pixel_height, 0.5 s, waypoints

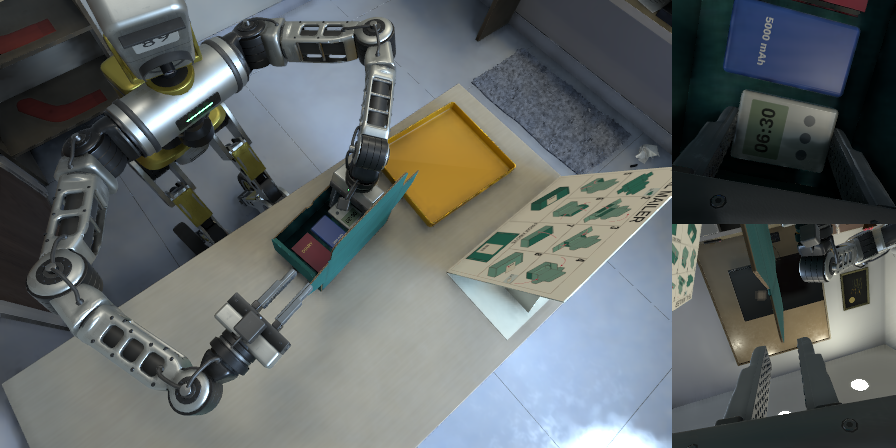R -33 603 144, 66 0 75, -75 0 66, 24. L 65 837 373, -16 97 -18, -75 0 66, 74. Base. Camera 854, 4 92 38, 100 -5 0

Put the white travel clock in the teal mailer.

L346212017500500500512 B500500500
